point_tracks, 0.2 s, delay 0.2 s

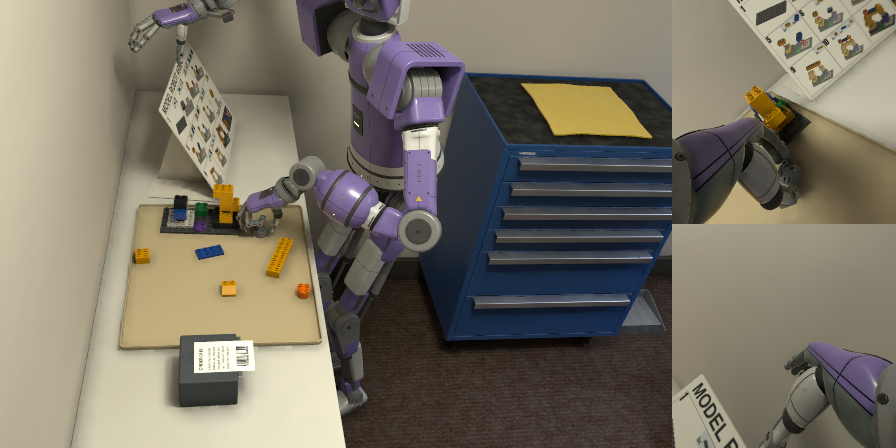R -439 -421 1722, -44 80 40, -77 -11 -63, 96, tips 15 -12 123, 21 106 124, 4 106 125, -13 107 122. L -188 10 1741, -11 78 61, 99 16 -2, 40, tips 15 -21 124, 24 -76 125, 7 -76 125, -10 -40 66. Base. Camera 1990, 11 -78 -62
0: (174.2, 7.6, 1.674)
1: (178.4, 58.7, 1.758)
2: (134.8, 46.2, 1.685)
3: (0.015, -0.012, 0.123)
4: (0.021, 0.106, 0.124)
5: (0.004, 0.106, 0.125)
6: (-0.013, 0.107, 0.122)
10: (261.9, 187.7, 1.668)
11: (271.6, 228.7, 1.740)
12: (248.0, 225.0, 1.742)
13: (0.015, -0.021, 0.124)
14: (0.024, -0.076, 0.125)
15: (0.007, -0.076, 0.125)
16: (-0.010, -0.040, 0.066)
base: (0.000, 0.000, 0.000)

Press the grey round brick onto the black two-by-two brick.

0: (174.2, 7.5, 1.674)
1: (178.5, 58.6, 1.759)
2: (134.8, 46.1, 1.685)
10: (261.9, 187.7, 1.668)
11: (270.9, 228.6, 1.740)
12: (248.8, 225.1, 1.742)
13: (0.015, -0.022, 0.124)
14: (0.024, -0.073, 0.125)
15: (0.007, -0.073, 0.125)
16: (-0.010, -0.040, 0.067)
